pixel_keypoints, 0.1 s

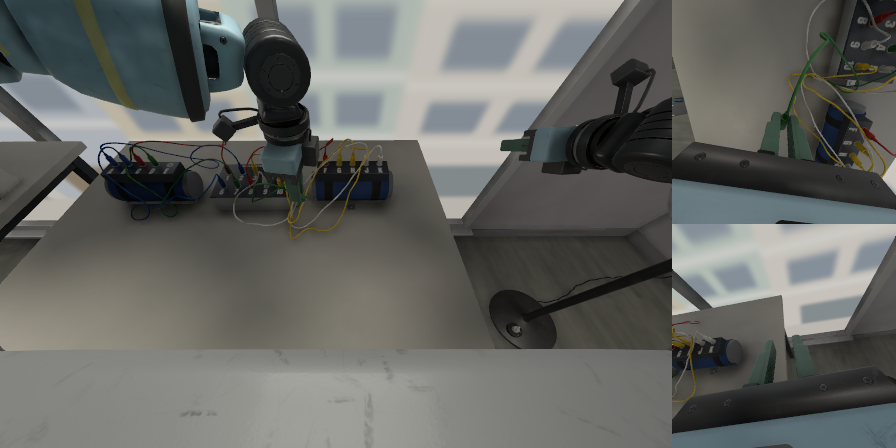R 350 -153 435, -7 -31 95, 100 -7 5, 25. L -75 -62 425, -3 58 82, 13 -81 57, 12. Base. Head 0 54. Camera 1305, 0 -59 -81

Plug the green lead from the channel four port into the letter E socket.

R747378499 L427341472437424475432434492 B500500500
